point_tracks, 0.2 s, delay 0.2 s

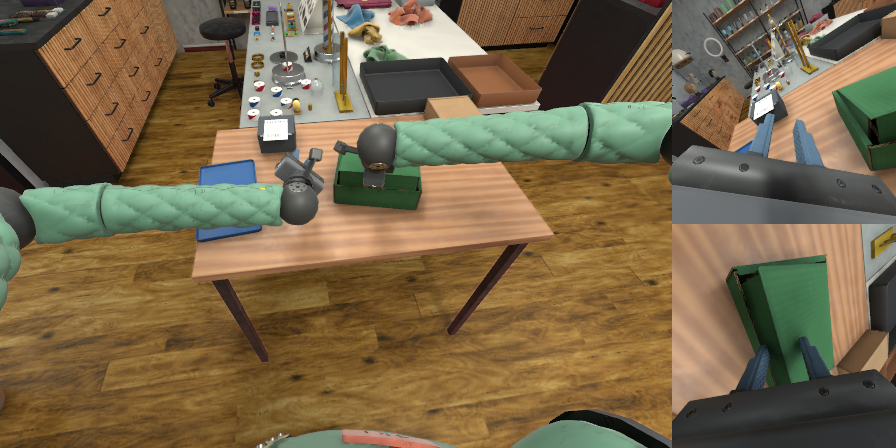R 99 -132 832, 7 11 99, 10 -99 10, 43. L -89 -170 809, -4 -62 79, 74 51 44, 28. Head -5 50. Camera 667, 0 -64 -77
0: (374.8, 159.4, 0.713)
1: (371.0, 185.1, 0.828)
2: (373.1, 162.0, 0.835)
10: (298.4, 181.2, 0.715)
11: (307.9, 162.9, 0.820)
12: (293.3, 151.9, 0.799)
head: (-0.079, 0.872)

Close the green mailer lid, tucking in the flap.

0: (375.4, 149.4, 0.723)
1: (370.7, 190.6, 0.816)
2: (372.7, 165.2, 0.848)
10: (287.9, 170.2, 0.748)
11: (294.3, 152.6, 0.851)
12: (283.3, 139.0, 0.822)
